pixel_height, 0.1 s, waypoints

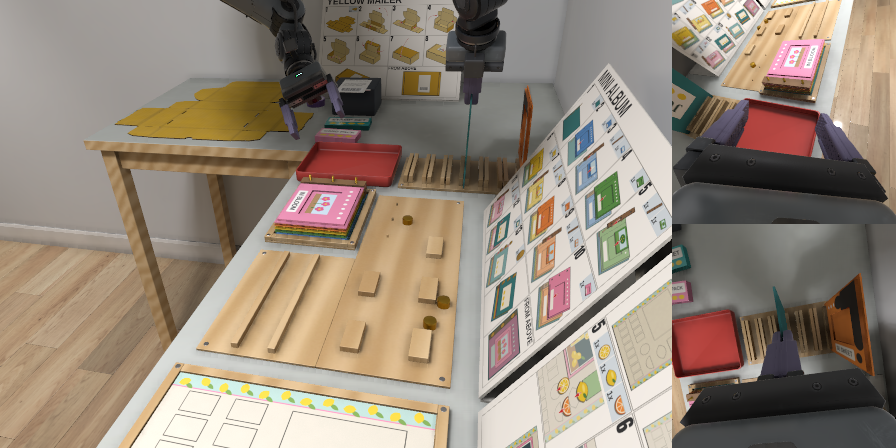R 236 296 932, 11 90 41, 97 0 -24, 2. L -60 357 1004, 23 55 -80, -91 40 2, 94. Base. Camera 463, -3 52 86, 100 5 0

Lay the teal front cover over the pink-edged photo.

R473086198499501501498 L315121106501500499500 B500500500
